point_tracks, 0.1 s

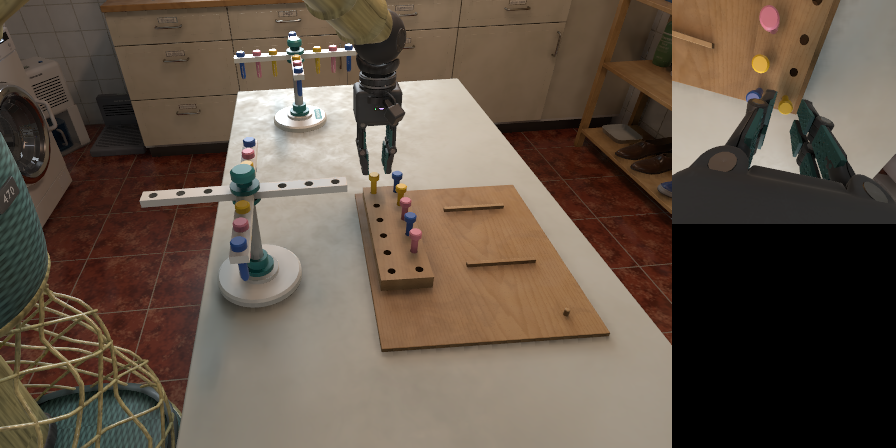R 76 -124 911, 3 79 61, -100 6 -4, 30. Base. Camera 573, -2 -79 -62
0: (376.1, 99.9, 0.838)
1: (387.4, 158.1, 0.912)
2: (361.5, 159.6, 0.911)
base: (0.000, 0.000, 0.000)

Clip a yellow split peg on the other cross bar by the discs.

0: (375.7, 101.4, 0.839)
1: (387.0, 159.4, 0.914)
2: (361.2, 160.9, 0.912)
